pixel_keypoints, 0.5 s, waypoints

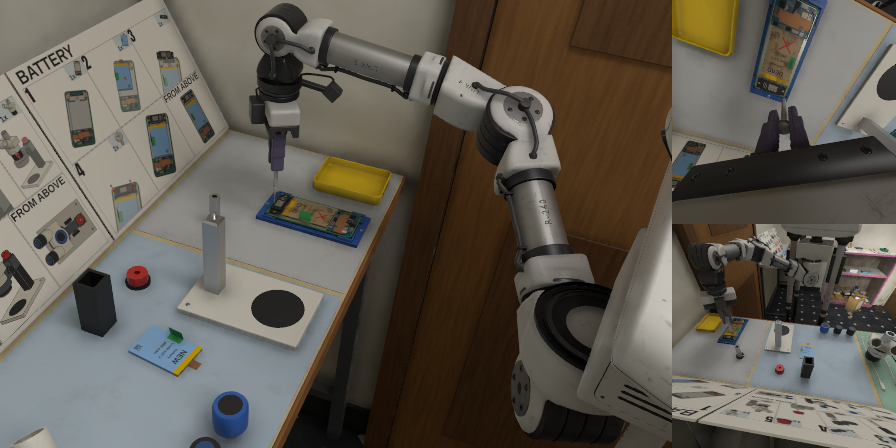R -100 -107 1098, -9 79 61, 25 61 -75, 14. Base. Camera 1577, 10 -79 -61

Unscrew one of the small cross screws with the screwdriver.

R442311504440403499440412508 B500500500
